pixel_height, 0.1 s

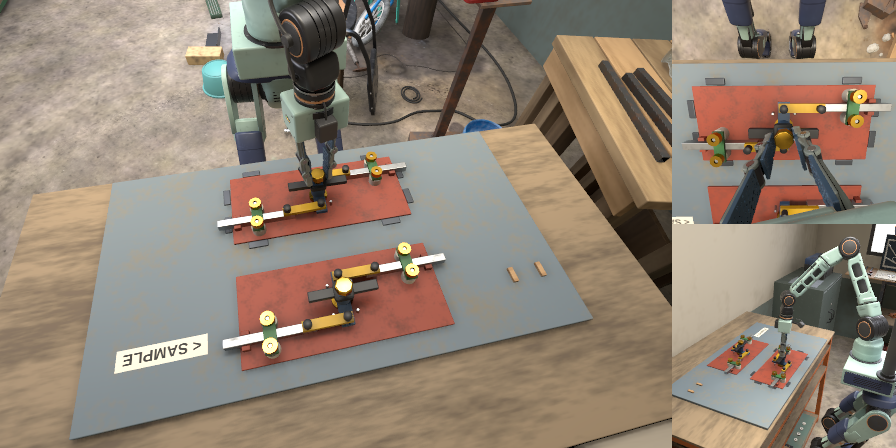R -25 516 437, 0 100 0, 89 0 45, 31. Base. Camera 615, 2 85 52, 100 -2 0

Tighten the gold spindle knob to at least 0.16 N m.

R317171099500549499489 B500500500
